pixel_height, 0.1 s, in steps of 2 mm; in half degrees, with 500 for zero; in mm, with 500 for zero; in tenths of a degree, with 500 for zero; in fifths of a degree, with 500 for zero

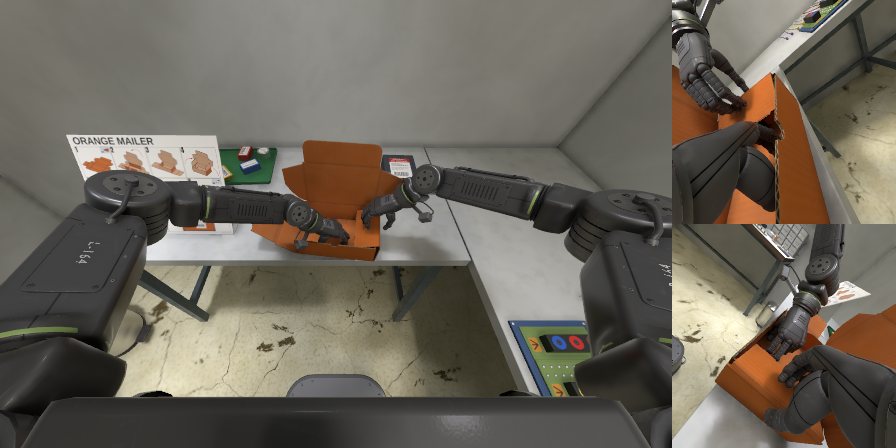R 120 516 401, -1 100 1, -99 -1 12, 36, tips 13 15 104, 17 62 105, 3 65 106, -11 64 102, -23 66 92. L -9 585 377, 0 100 0, -98 0 -21, 46, tips 13 -10 105, 20 -69 105, 5 -68 105, -8 -33 55, -18 -33 50. Base. Head 0 52. Camera 1450, 0 78 62, 100 0 0

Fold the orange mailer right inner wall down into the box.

R375227461499500498504t500500500i500501500m499508503r500500500l499500500 L331247427501499500513t502508500i500498500m500494501r500500500l500500500 B500500500
